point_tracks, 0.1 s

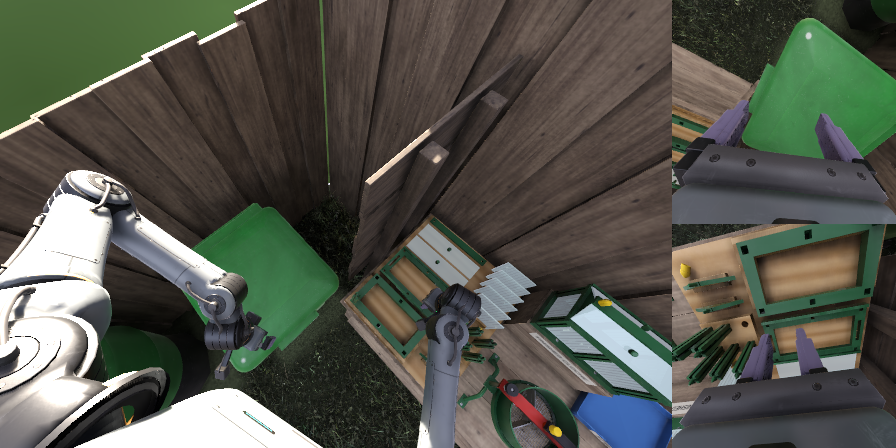R 295 267 799, 0 40 92, -68 -67 29, 34. L -226 304 723, 0 40 92, -88 -44 19, 94. Base. Camera 1019, 0 -40 -92
0: (445.0, 305.0, 0.689)
1: (436.8, 315.8, 0.791)
2: (423.1, 302.4, 0.807)
10: (240.4, 330.4, 0.613)
11: (238.5, 320.6, 0.734)
12: (271.7, 341.5, 0.712)
base: (0.000, 0.000, 0.000)

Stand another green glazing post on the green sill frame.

0: (464.0, 309.2, 0.685)
1: (453.5, 319.4, 0.788)
2: (439.4, 305.9, 0.804)
10: (240.2, 330.4, 0.613)
11: (238.3, 320.6, 0.734)
12: (271.5, 341.5, 0.712)
